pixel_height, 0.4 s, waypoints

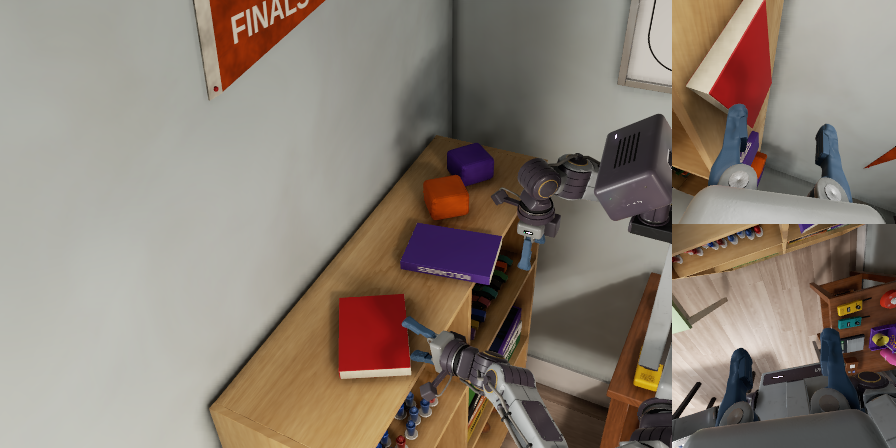R 296 992 1077, 0 100 0, 51 0 86, 72. L 46 1085 947, -72 20 67, -14 -98 14, 72. Base. Camera 1189, -6 63 77, 100 10 0

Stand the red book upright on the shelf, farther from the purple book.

R531250198500500500500 L381310103483500482500 B500500500
